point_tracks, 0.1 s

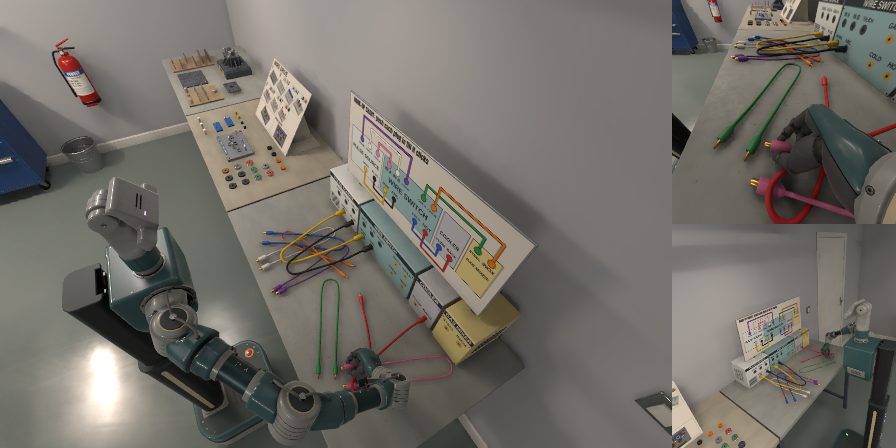R 47 480 1053, -55 53 64, -3 -78 63, 6, tips 15 32 125, 18 60 126, 7 44 63, -10 41 56, -22 41 51. Base. Camera 1979, 1 -65 -76
0: (371.2, 355.9, 0.976)
1: (349.2, 369.2, 1.045)
2: (348.7, 361.1, 1.061)
3: (0.015, 0.032, 0.125)
4: (0.018, 0.060, 0.126)
5: (0.007, 0.044, 0.063)
6: (-0.010, 0.041, 0.056)
7: (-0.022, 0.041, 0.051)
base: (0.000, 0.000, 0.000)

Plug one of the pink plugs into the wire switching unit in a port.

0: (371.2, 355.9, 0.977)
1: (349.1, 368.3, 1.047)
2: (348.8, 362.0, 1.060)
3: (0.017, 0.054, 0.117)
4: (0.020, 0.039, 0.118)
5: (0.007, 0.045, 0.063)
6: (-0.011, 0.042, 0.056)
7: (-0.021, 0.041, 0.051)
